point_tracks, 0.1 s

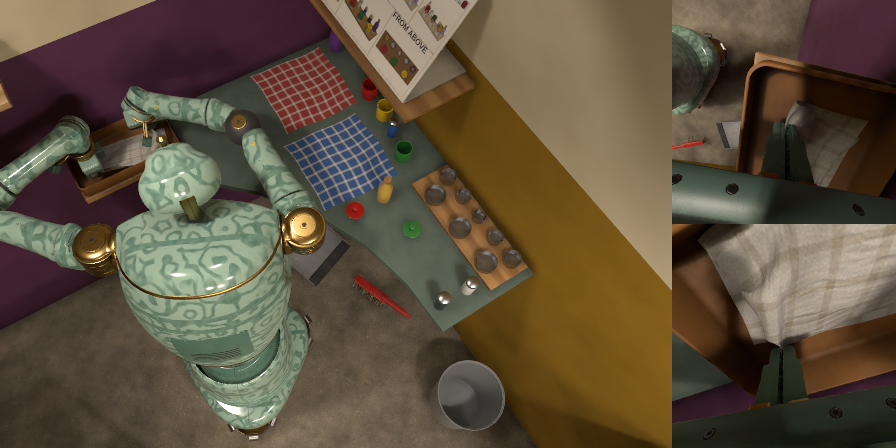R -553 -297 1662, -18 9 98, -92 33 -20, 2. L -678 -150 1587, -7 36 93, -50 -82 28, 2. Base. Camera 1451, 3 -41 -91
0: (143.8, 112.1, 1.545)
1: (153.6, 122.5, 1.665)
2: (146.4, 124.6, 1.660)
10: (82.2, 150.3, 1.475)
11: (95.8, 167.5, 1.590)
12: (98.7, 173.5, 1.584)
base: (0.000, 0.000, 0.000)

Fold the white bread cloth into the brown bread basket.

0: (141.7, 114.0, 1.546)
1: (151.0, 123.5, 1.665)
2: (144.4, 125.4, 1.661)
